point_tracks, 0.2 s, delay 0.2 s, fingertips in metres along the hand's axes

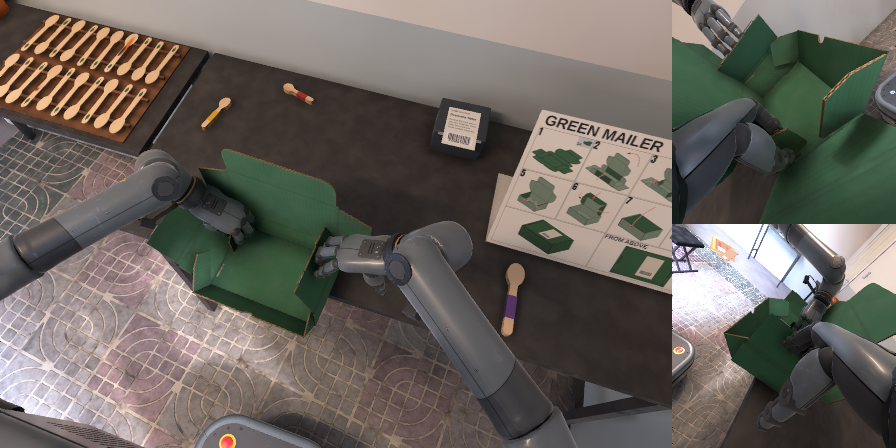R 27 99 800, -9 44 89, -94 -35 7, 96, tips 17 -12 122, 29 105 124, 6 105 125, -18 106 121. L -214 26 948, 9 39 91, -93 -28 22, 0, tips 18 -39 122, 24 -53 125, 6 -51 124, -13 -50 120. Base. Camera 1659, 0 -47 -88
0: (359.1, 252.3, 0.693)
1: (379.8, 288.8, 0.796)
2: (319.9, 266.2, 0.804)
3 thumb: (0.017, -0.012, 0.122)
4 index: (0.029, 0.105, 0.124)
5 middle: (0.006, 0.105, 0.125)
6 ring: (-0.018, 0.106, 0.121)
10: (216.5, 211.8, 0.838)
11: (231.3, 233.7, 0.950)
12: (239.6, 236.3, 0.946)
13 thumb: (0.018, -0.039, 0.122)
14 index: (0.024, -0.053, 0.125)
15 middle: (0.006, -0.051, 0.124)
16 ring: (-0.013, -0.050, 0.120)
base: (0.000, 0.000, 0.000)

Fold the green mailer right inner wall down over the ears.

0: (357.9, 251.1, 0.695)
1: (378.6, 287.9, 0.797)
2: (318.8, 265.4, 0.806)
3 thumb: (0.017, -0.013, 0.123)
4 index: (0.029, 0.108, 0.123)
5 middle: (0.006, 0.109, 0.125)
6 ring: (-0.018, 0.107, 0.121)
10: (217.4, 213.4, 0.847)
11: (231.6, 235.4, 0.959)
12: (239.7, 238.1, 0.954)
13 thumb: (0.018, -0.054, 0.117)
14 index: (0.023, -0.041, 0.120)
15 middle: (0.006, -0.047, 0.122)
